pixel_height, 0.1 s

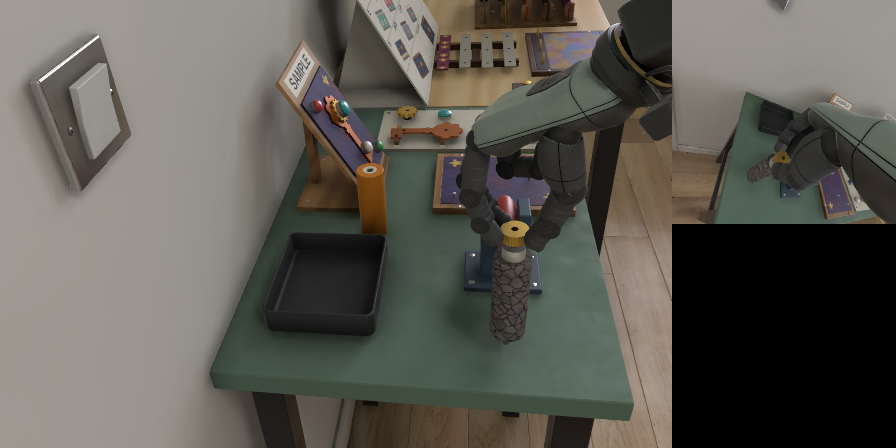R 131 360 469, 0 100 1, -82 0 57, 16, tips 21 39 148, 31 74 149, 8 75 149, -13 49 74. Base. Camera 530, -6 58 81, 100 10 0

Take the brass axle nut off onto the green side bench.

R517225171499467500485t500514496i498494498m500492497r500501497 B500500500
